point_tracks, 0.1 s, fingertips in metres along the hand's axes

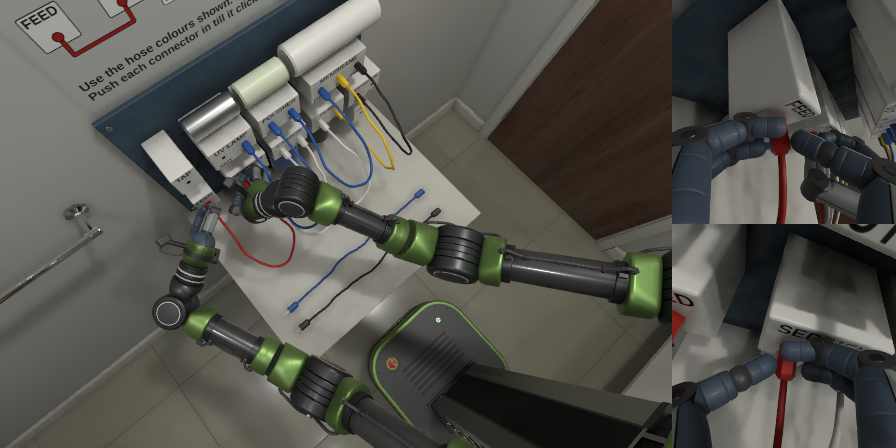R -218 -96 849, -47 -43 77, 57 -82 -11, 11, tips 0 -14 128, 12 6 128, -12 21 131. L -284 -42 828, 5 -86 51, 57 -40 -72, 11, tips 0 14 128, 12 -7 127, -12 -21 131. Base. Camera 991, 2 -29 -96
0: (257.6, 201.4, 0.756)
1: (238.4, 187.2, 0.850)
2: (245.5, 176.4, 0.847)
3 thumb: (0.000, -0.014, 0.128)
4 index: (0.012, 0.006, 0.128)
5 middle: (-0.012, 0.021, 0.131)
10: (197.7, 251.7, 0.766)
11: (212.5, 201.4, 0.817)
12: (208.2, 207.3, 0.839)
13 thumb: (0.000, 0.014, 0.128)
14 index: (0.012, -0.007, 0.127)
15 middle: (-0.012, -0.021, 0.131)
base: (0.000, 0.000, 0.000)

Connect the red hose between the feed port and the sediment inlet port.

0: (257.5, 201.8, 0.755)
1: (237.8, 188.4, 0.850)
2: (246.0, 175.8, 0.846)
3 thumb: (0.000, -0.016, 0.130)
4 index: (0.012, 0.014, 0.130)
5 middle: (-0.012, 0.016, 0.131)
10: (197.6, 251.7, 0.767)
11: (213.2, 200.5, 0.813)
12: (207.5, 208.2, 0.842)
13 thumb: (0.000, 0.017, 0.130)
14 index: (0.012, -0.024, 0.131)
15 middle: (-0.012, -0.016, 0.131)
